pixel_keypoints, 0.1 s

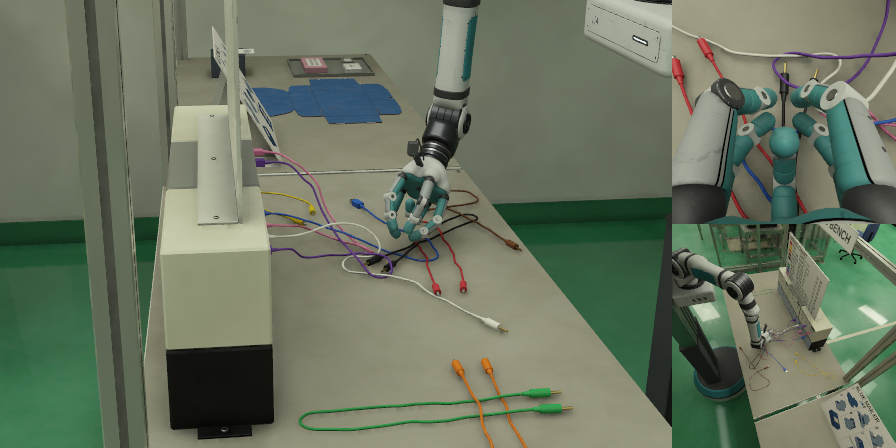R 126 13 1863, -36 85 -39, -27 31 91, 26, tips 0 -24 146, 23 -7 147, 10 14 147, 13 -17 93, -16 -5 146. Base. Camera 716, 0 -94 -35

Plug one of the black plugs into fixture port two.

R587433498t500500500i500500500m500500500r500500500l500500500 B500500500
